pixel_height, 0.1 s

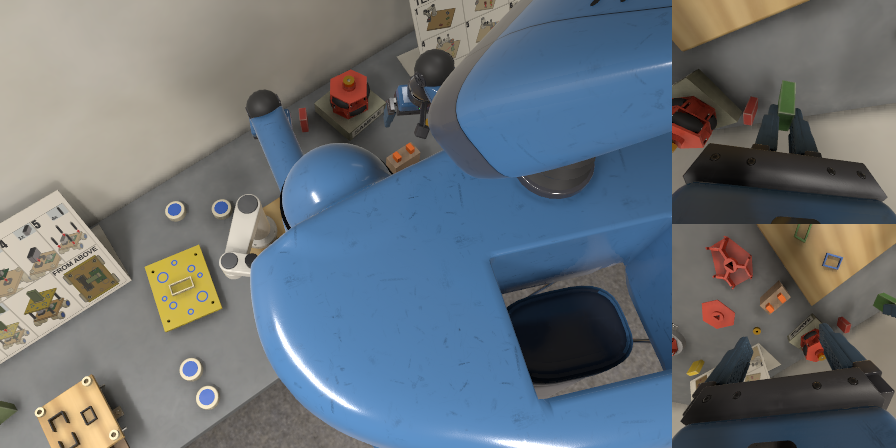R 104 1136 763, -14 97 18, -98 -12 -13, 94. L -220 1273 817, -3 96 29, -99 1 -14, 19. Base. Camera 1400, -5 91 41, 100 5 0

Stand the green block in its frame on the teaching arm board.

R409117265500500500500 L294141128502514500481 B500500500
